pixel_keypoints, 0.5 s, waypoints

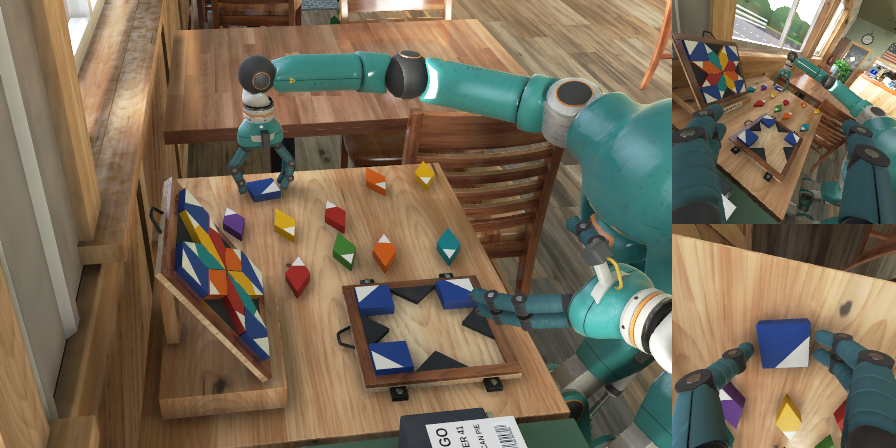R -150 -83 1542, -1 84 54, 93 -19 31, 67, tips 0 -42 145, 12 41 146, -12 41 147. L 222 46 852, -50 -29 82, 77 -58 26, 126, tips 0 75 145, 12 -74 147, -12 -74 147. Base. Camera 801, 1 -84 -55

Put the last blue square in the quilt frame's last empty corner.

R424360501413443504440435498t500512499i500490499m500490499 L778619500 B500500500
